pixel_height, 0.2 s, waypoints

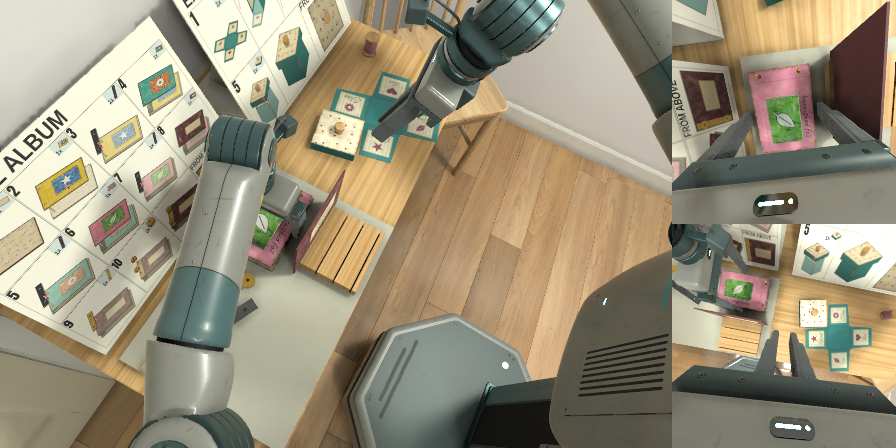R 147 526 420, -32 94 12, 41 2 91, 20. L -36 690 335, 8 99 15, 91 -1 -43, 120. Base. Camera 732, 12 90 42, 99 -13 0

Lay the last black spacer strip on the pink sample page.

R384125206 L261213075501505502500 B500500500
